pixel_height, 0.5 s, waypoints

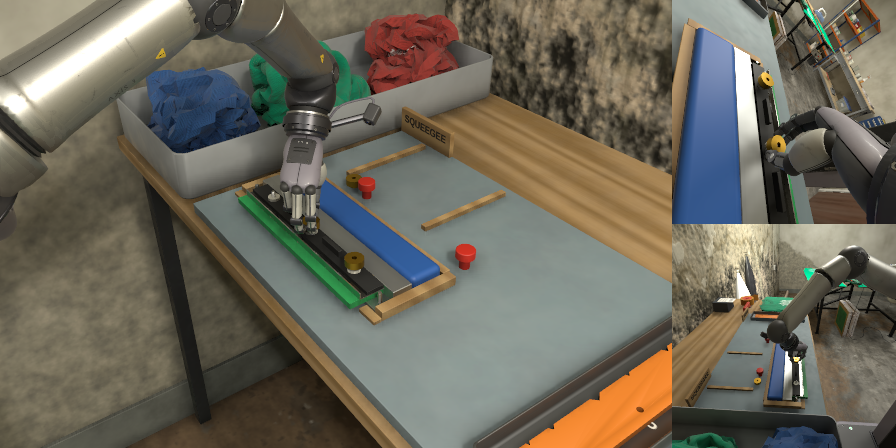R -51 524 771, -1 100 -2, -20 -2 -98, 17, tips 14 24 104, 19 54 105, 4 53 104, -9 36 47. Base. Camera 582, -2 57 82, 100 3 0

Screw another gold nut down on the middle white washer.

R310219058501527499486t503527488i498487495m501490496r500500500 B500500500
